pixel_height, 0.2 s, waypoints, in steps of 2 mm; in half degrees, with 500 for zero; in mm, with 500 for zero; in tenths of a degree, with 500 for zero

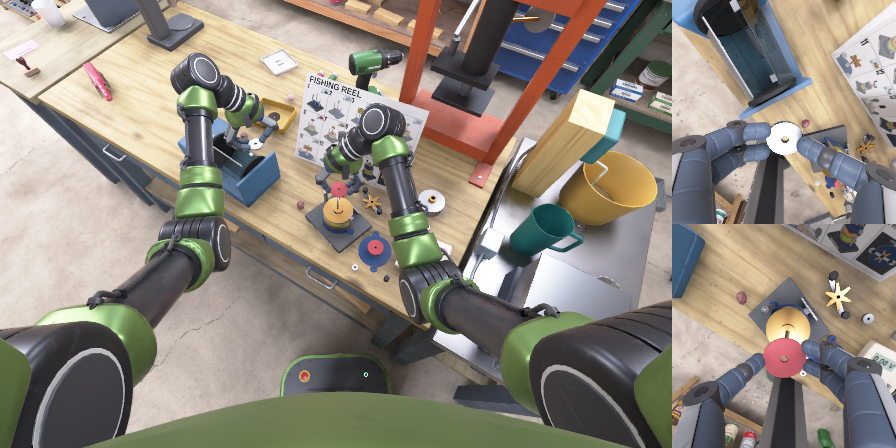R 8 705 470, -8 100 -1, 99 8 12, 38, tips 0 -28 145, 12 26 146, -12 27 146. L -216 663 582, 0 100 0, 94 0 33, 24, tips 0 21 128, 12 -20 131, -12 -21 131. Base. Camera 1802, 0 89 46, 100 0 0

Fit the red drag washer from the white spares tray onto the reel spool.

R337189544500500500485t500515496i500489497m500486496 L254143570500500500485t500493497i500506498m500506498 B500500500
